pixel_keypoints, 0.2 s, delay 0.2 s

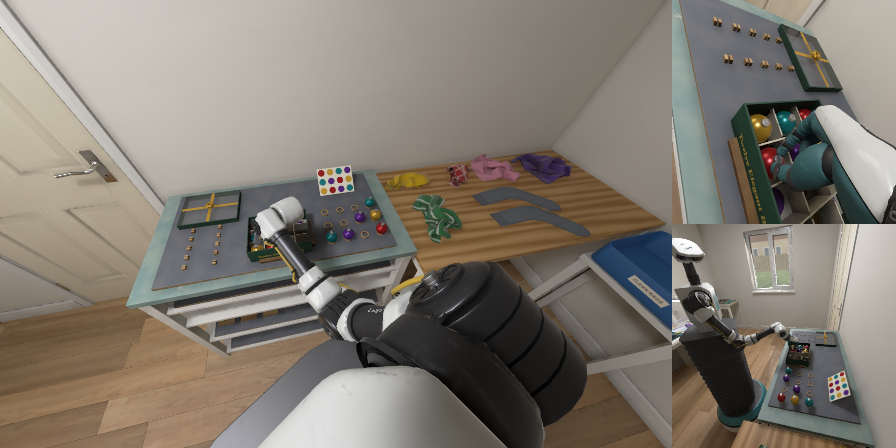R -227 63 800, 0 66 75, -84 -41 36, 1, tips 15 36 125, 16 59 126, 7 45 63, -10 43 56, -22 42 51. Base. Head -42 49. Camera 717, 0 -66 -75

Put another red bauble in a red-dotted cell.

R428483479440521479434516484t500494500i500504500m500498505r500497504l501497504 B500500500
